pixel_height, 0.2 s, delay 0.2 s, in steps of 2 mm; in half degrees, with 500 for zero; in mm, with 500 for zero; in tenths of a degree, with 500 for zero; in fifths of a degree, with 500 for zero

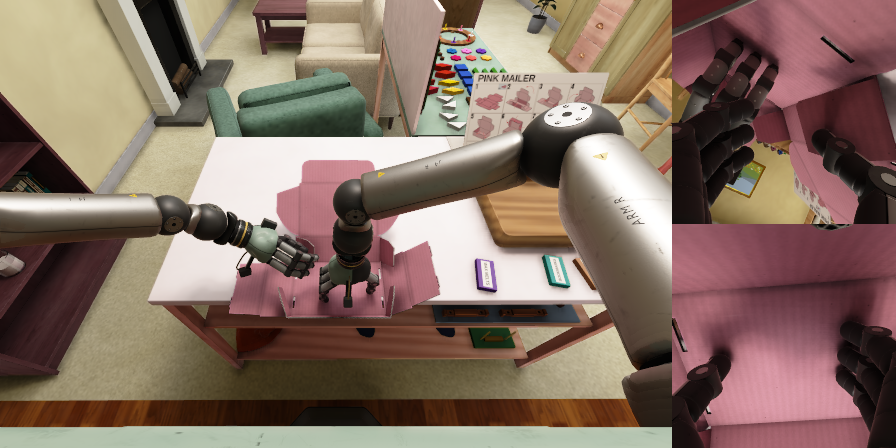R 29 664 319, -1 100 0, -100 -1 0, 90, tips 0 -55 145, 23 53 146, 0 53 146, -23 53 146. L -75 605 376, 82 58 0, -29 41 87, 48, tips 0 33 144, 23 -33 146, 0 -33 146, -23 -33 146. Base. Head 0 52. Camera 1484, 0 78 62, 100 0 0

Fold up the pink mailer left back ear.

R347290405499500499501t500502501i500499500m500503501r500498501 L296258439504507502521t500515500i500490500m500490500r500490500 B500500500 E500500
